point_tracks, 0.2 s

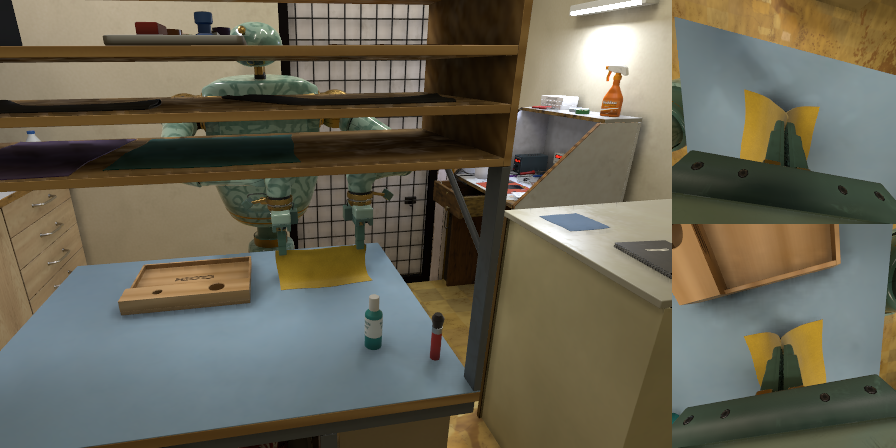R -145 71 1145, 2 94 35, -17 -34 93, 3. L 66 56 1175, 1 94 34, 17 34 -93, 3. Base. Camera 544, -1 -94 -35
0: (278.8, 206.9, 1.104)
1: (281.8, 250.6, 1.135)
2: (281.3, 247.3, 1.156)
10: (358.9, 201.9, 1.133)
11: (359.6, 244.6, 1.164)
12: (357.8, 241.5, 1.185)
base: (0.000, 0.000, 0.000)

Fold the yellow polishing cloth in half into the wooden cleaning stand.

0: (275.9, 188.2, 1.084)
1: (278.8, 233.3, 1.114)
2: (278.4, 229.9, 1.137)
10: (357.0, 183.7, 1.112)
11: (357.9, 227.8, 1.142)
12: (355.8, 224.5, 1.166)
